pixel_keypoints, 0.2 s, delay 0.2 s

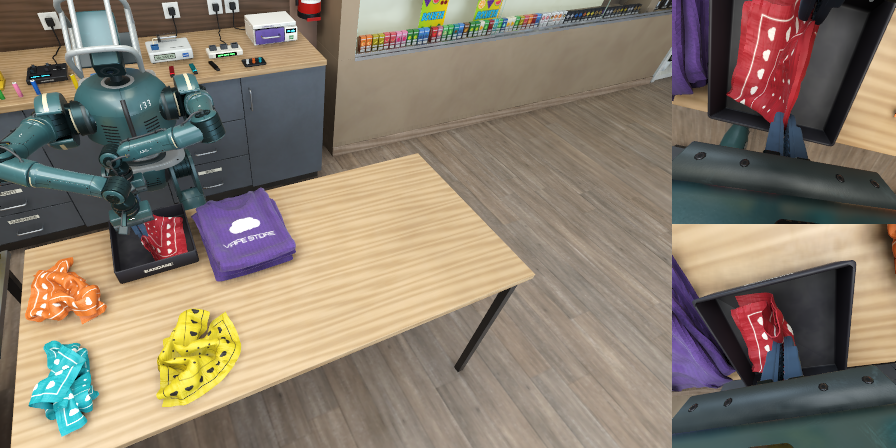R -612 32 1287, -4 60 80, -91 32 -28, 3. L -664 -50 1364, 6 74 67, -91 32 -28, 4. Base. Camera 1102, 6 -69 -72

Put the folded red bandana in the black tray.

R285493510303526509298528512 L282448510292492510303487511 B500500500
